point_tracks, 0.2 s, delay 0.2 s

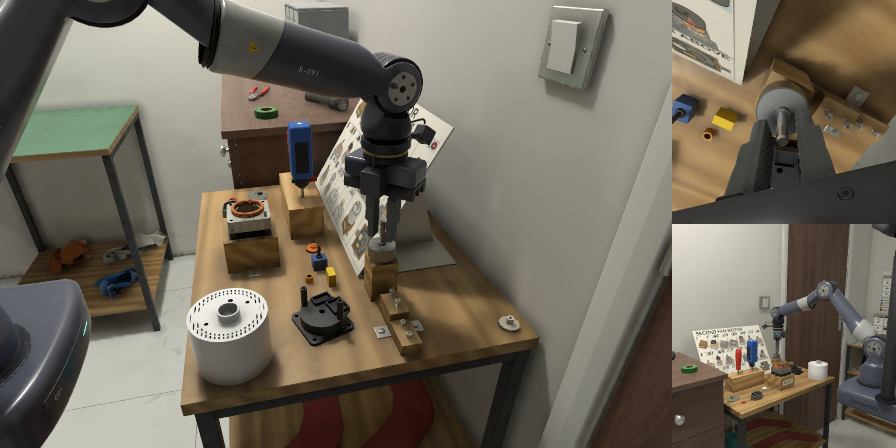R 72 10 670, 1 87 50, 84 26 -47, 20. Base. Camera 468, -1 -87 -50
0: (384.3, 156.9, 0.610)
1: (369.6, 225.9, 0.680)
2: (392.7, 232.8, 0.661)
base: (0.000, 0.000, 0.000)

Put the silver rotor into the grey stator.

0: (384.0, 160.8, 0.613)
1: (369.5, 229.1, 0.683)
2: (392.5, 236.0, 0.663)
